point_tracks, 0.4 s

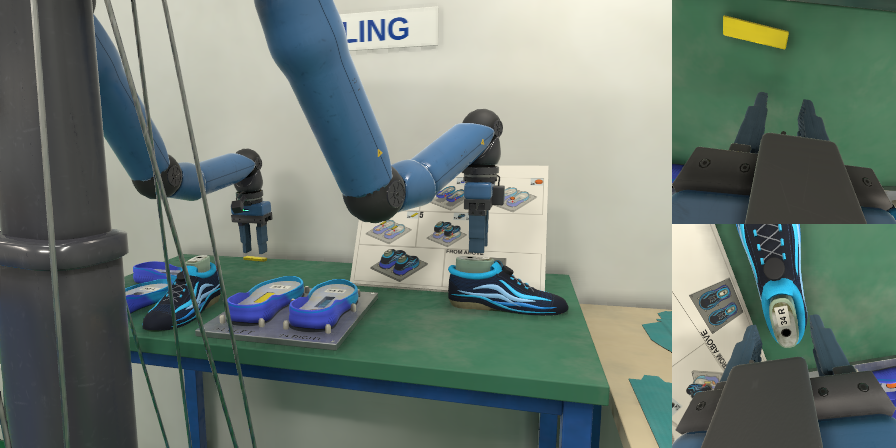R 281 38 1117, 2 99 17, -34 16 -93, 56. L -212 63 1483, 6 97 25, 92 4 -39, 37. Base. Camera 1205, -2 -99 -17
0: (479.0, 181.6, 1.097)
1: (479.5, 238.7, 1.153)
2: (475.4, 246.1, 1.082)
10: (249.5, 202.3, 1.453)
11: (263.4, 247.6, 1.472)
12: (244.7, 246.3, 1.494)
base: (0.000, 0.000, 0.000)

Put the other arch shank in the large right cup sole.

0: (479.1, 181.6, 1.097)
1: (479.6, 238.7, 1.152)
2: (475.5, 246.2, 1.082)
10: (246.4, 202.2, 1.512)
11: (262.5, 243.9, 1.543)
12: (244.9, 242.5, 1.567)
